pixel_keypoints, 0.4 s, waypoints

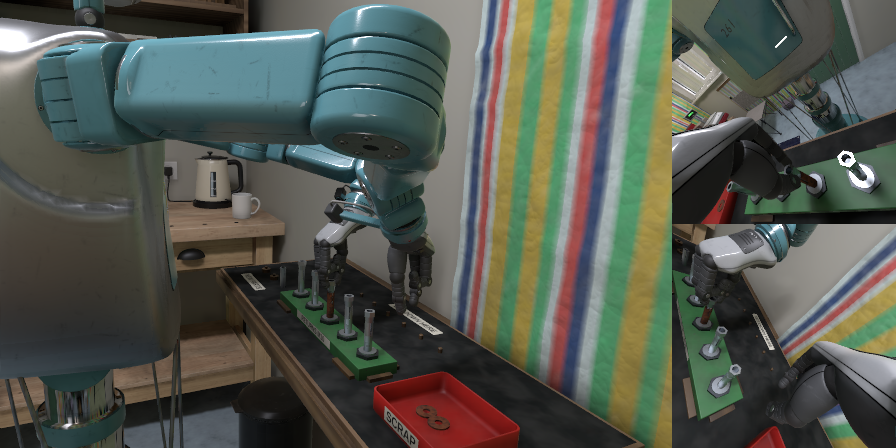R 110 119 780, -3 98 21, 57 -16 80, 13, tips 15 27 125, 15 67 126, 7 43 74. L -9 105 956, -4 98 21, 63 -14 77, 5, tips 15 -31 125, 15 -60 126, 6 -43 74. Base. Camera 422, 4 -98 -21

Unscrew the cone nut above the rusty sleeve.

R575500501564618498575608503t500500500i500500500m500500500 L497488501493578501495584501t502488496i502509496m500500496 B500499500
